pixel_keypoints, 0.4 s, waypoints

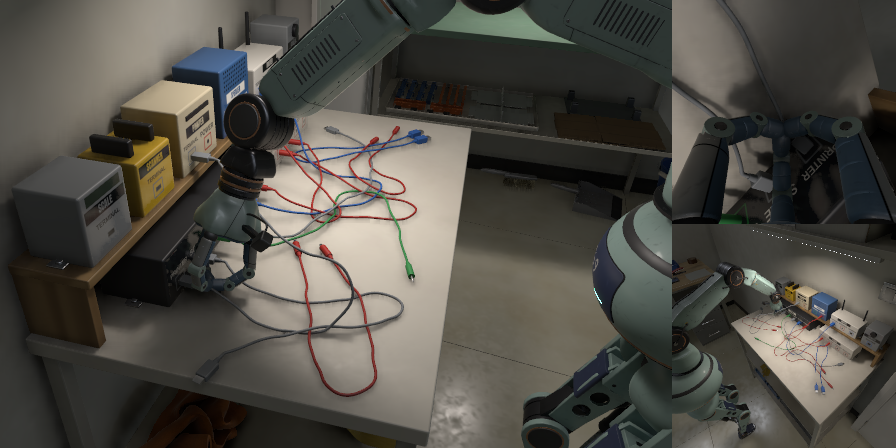R -187 92 853, -33 91 24, -93 -28 -23, 0, tips 0 -7 134, 7 3 134, -6 0 133. Base. Camera 565, 4 -84 -54

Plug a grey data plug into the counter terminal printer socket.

R387478503380598507346583499t500526475i470484461m530486463 B500499500
